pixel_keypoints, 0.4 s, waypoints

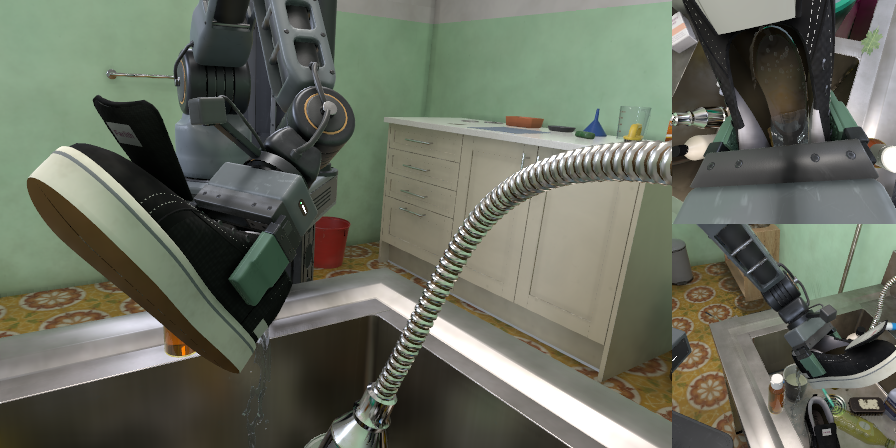R -111 40 443, -46 74 -49, -84 -20 50, 82. Camera 1096, 5 -96 -27

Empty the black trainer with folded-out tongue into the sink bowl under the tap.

R466442571433557544359524529
